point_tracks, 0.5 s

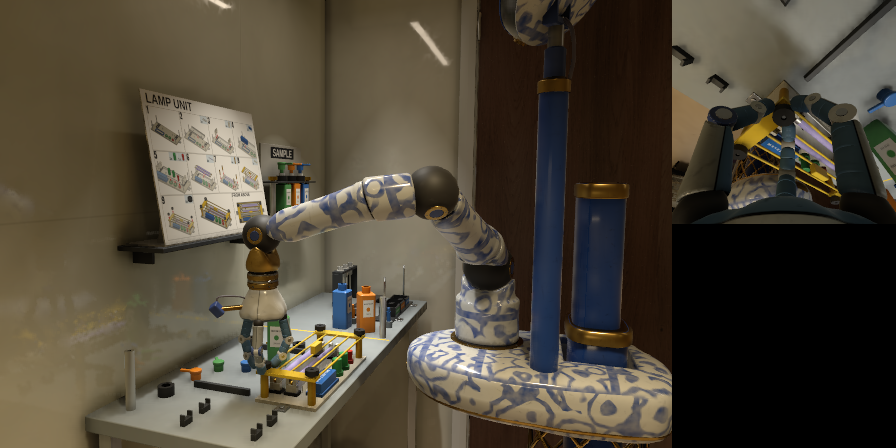R -139 269 1026, 1 100 8, 11 -8 99, 26, tips 0 -21 147, 20 5 145, -15 16 146. Base. Camera 430, 0 -100 -8
0: (262.3, 301.1, 1.016)
1: (260.3, 366.3, 1.003)
2: (266.2, 358.2, 1.049)
3: (0.000, -0.021, 0.147)
4: (0.020, 0.005, 0.145)
5: (-0.015, 0.016, 0.146)
base: (0.000, 0.000, 0.000)

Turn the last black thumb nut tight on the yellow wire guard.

0: (262.4, 301.1, 1.016)
1: (258.1, 369.5, 0.986)
2: (268.3, 355.4, 1.065)
3: (0.000, -0.037, 0.146)
4: (0.033, 0.018, 0.146)
5: (-0.035, 0.019, 0.146)
